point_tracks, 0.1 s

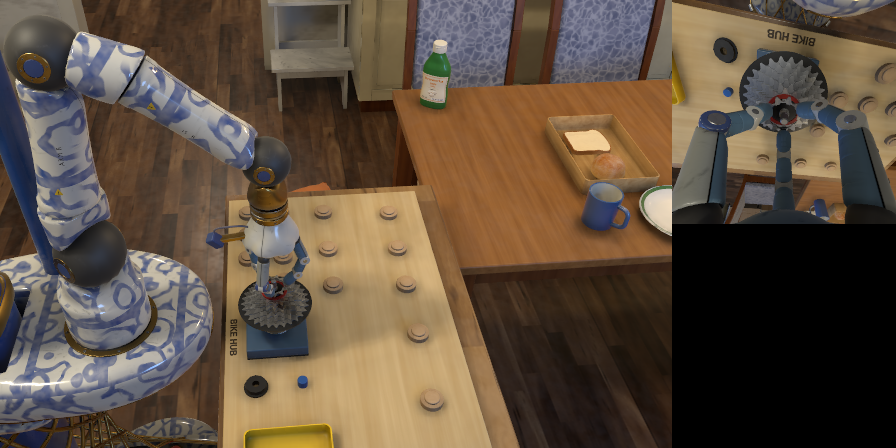R -107 96 1161, -1 75 66, 25 -64 73, 32, tips 0 -23 145, 22 12 146, -21 12 145. Base. Camera 995, 1 -75 -66
0: (269.2, 227.1, 1.081)
1: (267.9, 290.0, 1.142)
2: (277.5, 269.0, 1.179)
3: (0.000, -0.023, 0.145)
4: (0.022, 0.012, 0.146)
5: (-0.021, 0.012, 0.145)
base: (0.000, 0.000, 0.000)

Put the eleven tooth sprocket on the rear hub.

0: (269.3, 228.0, 1.083)
1: (269.4, 287.8, 1.149)
2: (276.2, 272.7, 1.175)
3: (0.000, -0.016, 0.142)
4: (0.011, 0.006, 0.141)
5: (-0.010, 0.006, 0.140)
